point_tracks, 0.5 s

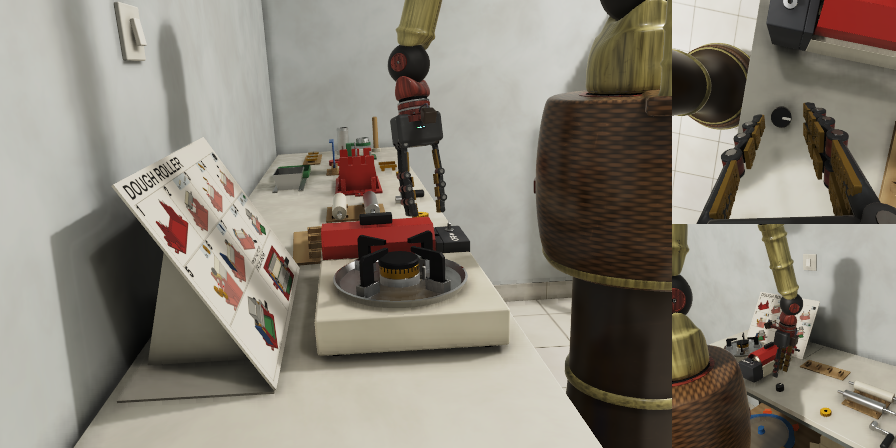R 178 -40 1129, 13 99 6, -97 14 -20, 48. Base. Camera 371, -7 -96 -27
0: (417.3, 143.1, 1.122)
1: (440.4, 201.0, 1.136)
2: (408.3, 205.4, 1.122)
base: (0.000, 0.000, 0.000)

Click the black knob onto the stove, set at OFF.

0: (418.7, 150.9, 1.130)
1: (441.4, 208.5, 1.142)
2: (409.0, 212.6, 1.131)
